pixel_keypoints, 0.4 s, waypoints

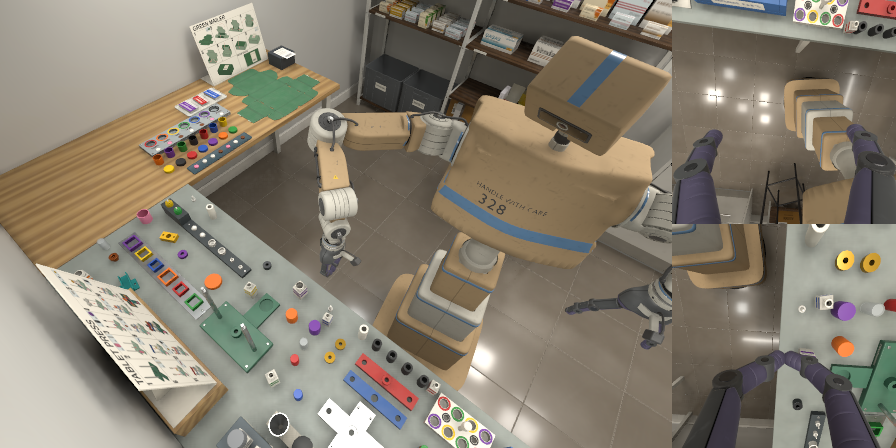R -14 138 1021, -4 60 80, -60 62 -50, 0, tips 0 -6 146, 0 7 147. L 584 220 723, -4 60 80, -87 -41 27, 126, tips 0 75 146, 0 -74 147. Base. Camera 1081, 4 -60 -80

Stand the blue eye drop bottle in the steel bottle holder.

R495545501496570504492582498t500490500i500508500 L814616501734626500808676500 B500500500
